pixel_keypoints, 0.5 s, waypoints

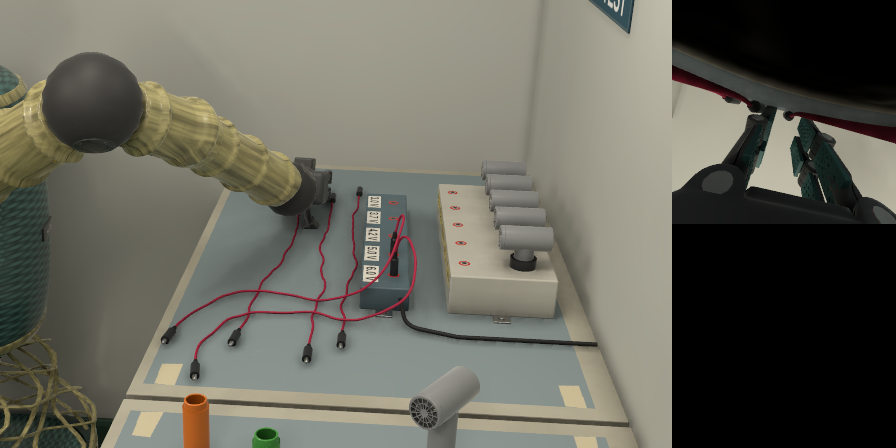R -40 -74 1802, 15 -8 99, -99 -9 14, 31. Camera 627, 3 -93 -37

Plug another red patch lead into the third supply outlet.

R466445501488442501466440501
